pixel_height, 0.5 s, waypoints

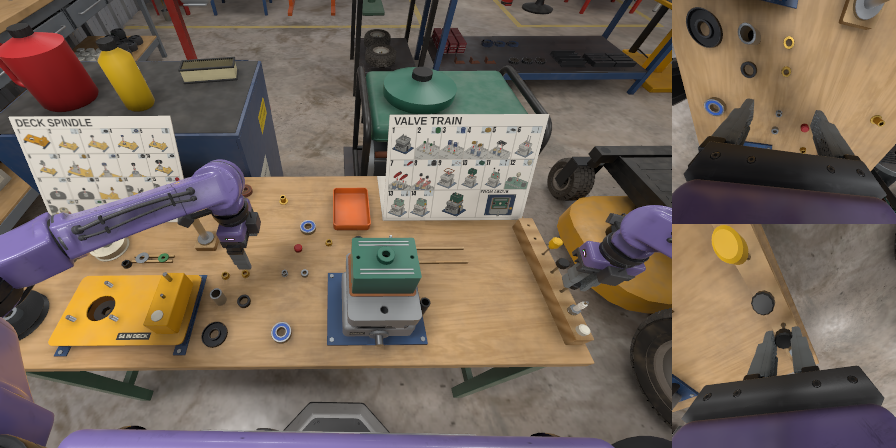R 550 622 297, 0 100 0, 97 0 -25, 23. L -206 584 365, 0 100 0, -1 0 100, 80. Base. Camera 715, 0 80 60, 100 0 0

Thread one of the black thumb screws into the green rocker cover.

R592265169501490500477 L246247131500500500500 B500500500
